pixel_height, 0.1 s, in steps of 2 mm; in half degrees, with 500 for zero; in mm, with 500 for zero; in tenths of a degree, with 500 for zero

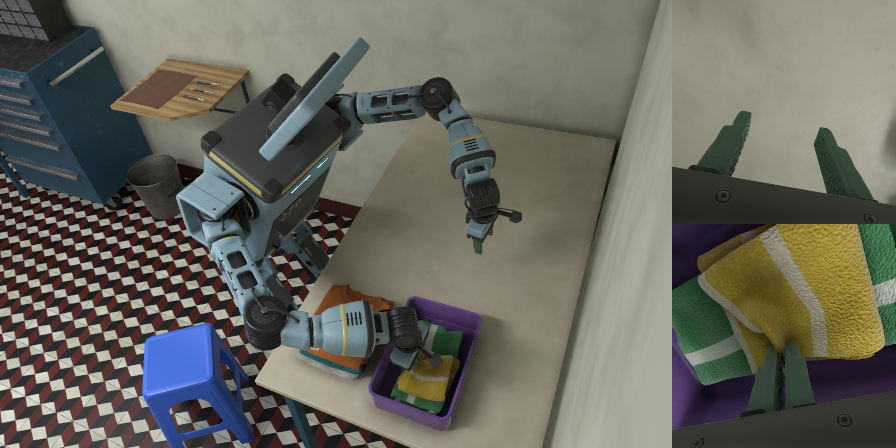R 32 1276 761, 12 98 18, -53 21 -82, 5. L 258 1200 1077, 8 99 13, -56 15 -82, 60. Base. Camera 2118, -10 70 70, 99 13 0

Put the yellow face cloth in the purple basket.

R415358420498503502499
